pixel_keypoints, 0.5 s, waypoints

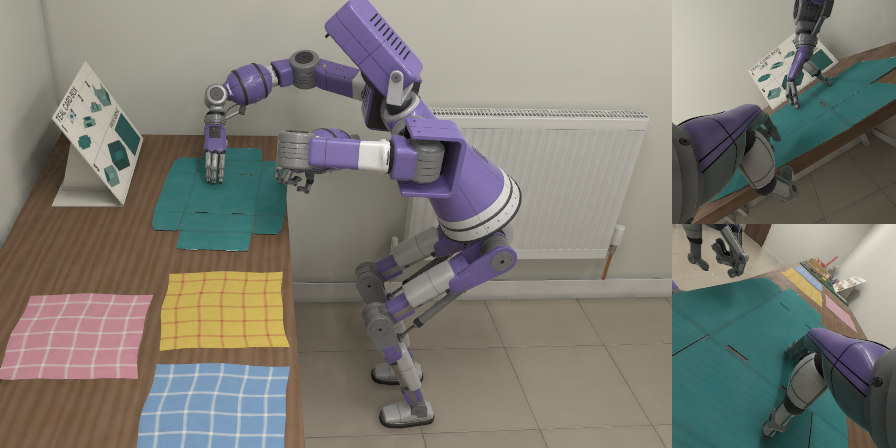R -351 -159 2142, -8 86 50, 10 51 -85, 96, tips 12 -13 122, 21 106 124, 2 106 125, -13 107 122. L -138 -103 2066, -46 77 44, 88 35 32, 27, tips 16 -18 106, 16 -76 107, 6 -44 74, -10 -40 66. Base. Camera 1051, 6 -84 -54

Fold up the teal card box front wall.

R388371504389413503388437507t507504501m503501502 L470396500460451501442440499t500500500i500500500m500500499r500500499 B500500500
